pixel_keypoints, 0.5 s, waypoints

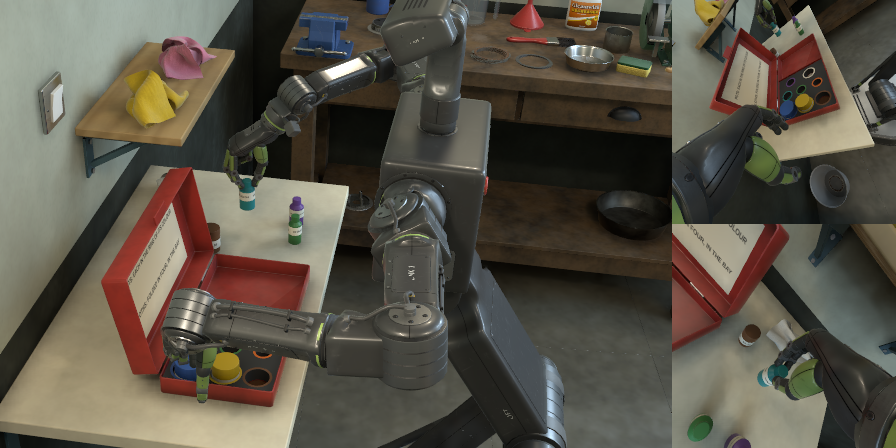R -193 -92 2006, -5 84 54, -99 3 -15, 14, tips 15 31 125, 24 59 125, 6 60 125, -10 43 56, -22 42 51. L -206 232 1418, -6 85 53, 18 53 -83, 63, tips 15 -8 125, 24 -85 126, 7 -86 126, -10 -40 66, -22 -39 60. Base. Camera 1965, 5 -85 -53

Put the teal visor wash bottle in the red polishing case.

R417392449420468450411469450t501509497i498493498m501496498r500501500l501500501 L364632500365755498363698501t500500500m500500500r500500500l500500500 B500500500
